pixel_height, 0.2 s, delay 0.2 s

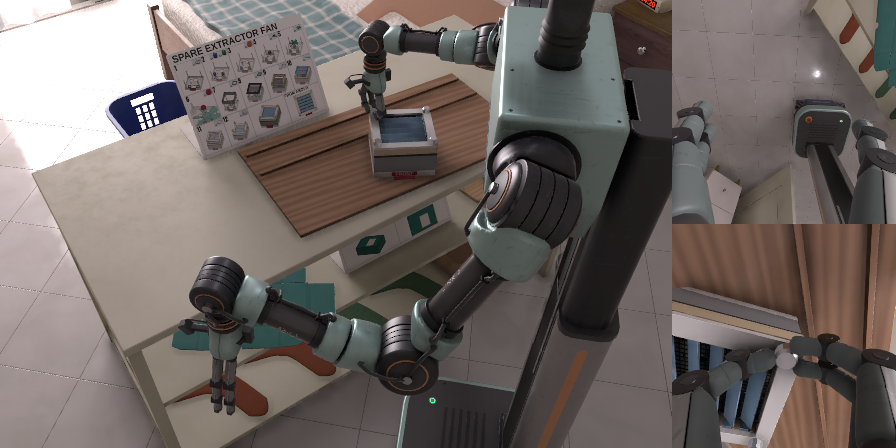R 82 1098 1500, 0 100 0, -36 0 93, 12, tips 0 -15 129, 12 13 129, -12 15 131. L -197 1021 641, 0 100 0, 21 0 98, 126, tips 0 75 145, 12 -74 147, -12 -74 147. Base. Camera 1214, -1 71 70, 100 2 0

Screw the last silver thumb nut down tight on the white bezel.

R373113116500599500488t500505497i500497499m500494498 L236368193 B500500500
